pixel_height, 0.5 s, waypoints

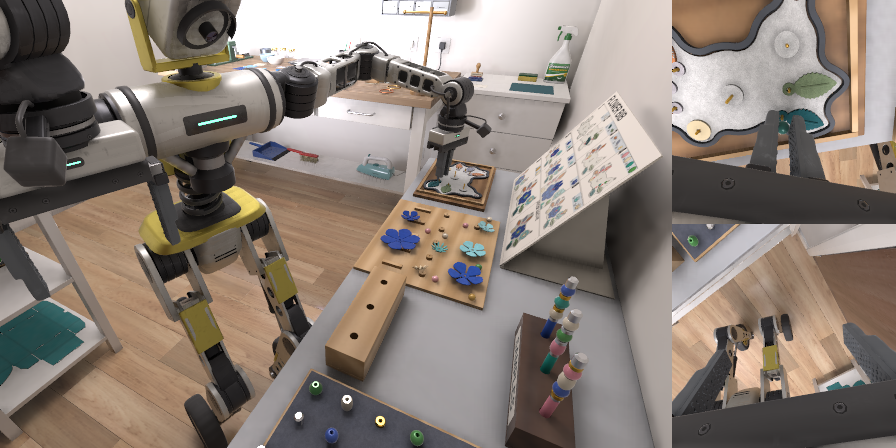R -227 220 272, 0 100 0, -73 0 -68, 110. L 290 410 871, -1 100 -1, -78 -1 -62, 12. Base. Camera 457, 0 56 83, 100 0 0

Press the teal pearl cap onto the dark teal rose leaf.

R109255238 L441173041500500500488 B500500500
